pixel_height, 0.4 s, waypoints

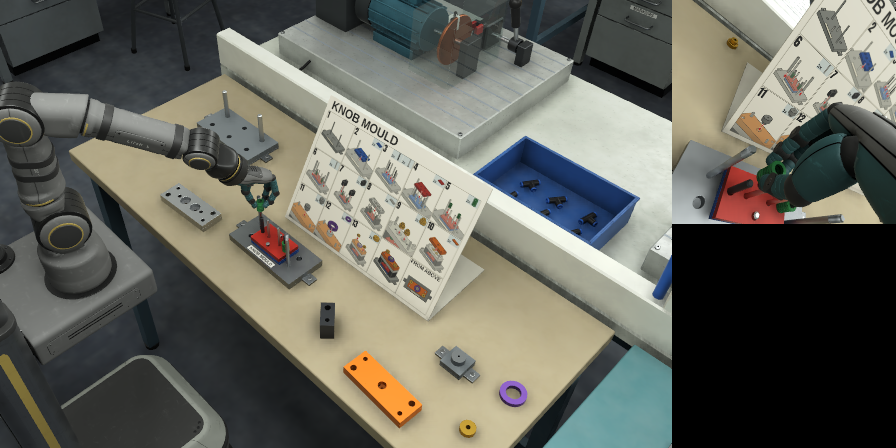R -154 1027 1075, 0 100 0, 92 0 40, 7, tips 13 26 104, 18 47 106, 4 46 105. Base. Camera 1151, 0 71 70, 100 0 0

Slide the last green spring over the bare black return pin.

R260207109499499501493t500509498i500492498m500497499 B500500500
